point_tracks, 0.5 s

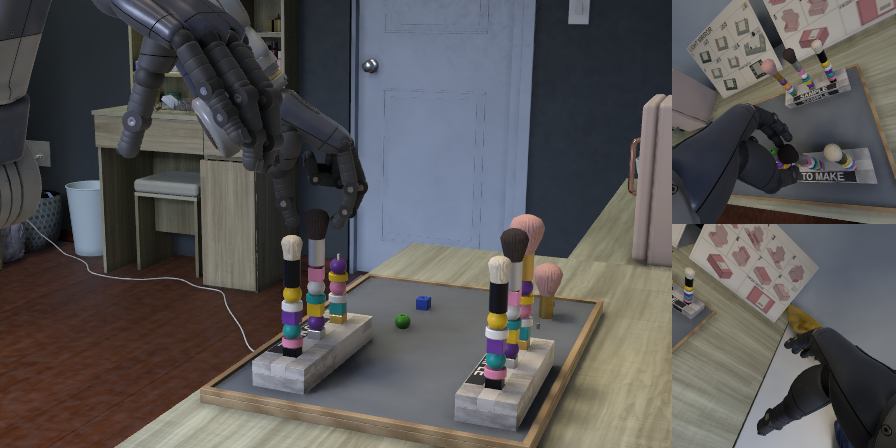R -102 -57 707, -1 98 22, 92 9 -37, 96, tips 15 -12 123, 21 106 124, 4 106 125, -13 107 122, -28 104 102. L -22 -9 1038, -1 98 21, -100 -1 0, 33, tips 15 -23 124, 24 -70 125, 6 -70 126, -10 -41 66, -21 -39 59. Base. Camera 1198, 1 -98 -22
0: (192.2, -22.2, 0.680)
1: (129.5, 141.3, 0.728)
2: (266.9, 150.9, 0.685)
3: (0.015, -0.012, 0.123)
4: (0.021, 0.106, 0.124)
5: (0.004, 0.106, 0.125)
6: (-0.013, 0.107, 0.122)
7: (-0.028, 0.104, 0.102)
10: (315.0, 103.0, 1.012)
11: (290.5, 214.2, 1.038)
12: (339.2, 214.5, 1.038)
13: (0.015, -0.023, 0.124)
14: (0.024, -0.070, 0.125)
15: (0.006, -0.070, 0.126)
16: (-0.010, -0.041, 0.066)
17: (-0.021, -0.039, 0.059)
base: (0.000, 0.000, 0.000)

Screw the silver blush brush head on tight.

0: (192.0, -22.8, 0.682)
1: (129.5, 140.5, 0.729)
2: (266.7, 150.1, 0.686)
10: (314.6, 103.8, 1.013)
11: (292.9, 214.9, 1.039)
12: (335.8, 215.0, 1.040)
13: (0.015, -0.028, 0.124)
14: (0.024, -0.065, 0.125)
15: (0.006, -0.064, 0.126)
17: (-0.021, -0.039, 0.060)
